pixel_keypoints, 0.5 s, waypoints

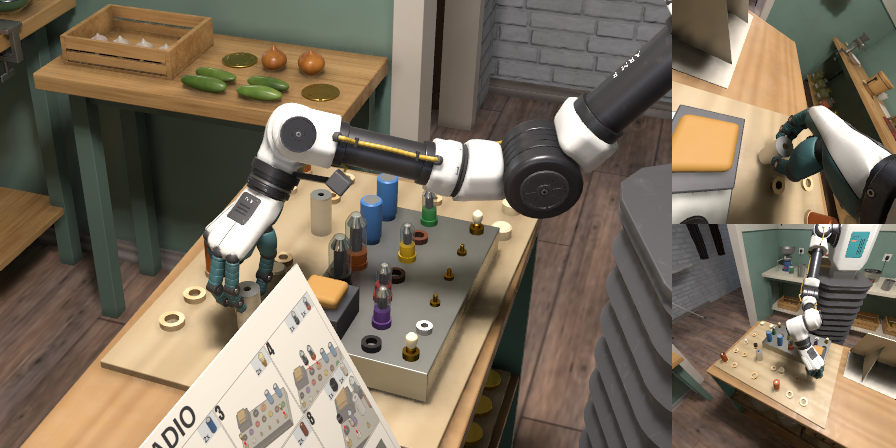R -117 92 1342, 0 85 53, -70 38 -60, 25, tips 15 26 124, 24 66 126, 6 66 125, -10 40 59, -21 40 54. Base. Camera 882, 0 -85 -53

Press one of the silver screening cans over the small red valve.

R424405460436522459418537465t501516496i499492498m500492497r500501497l500501498 B500500500
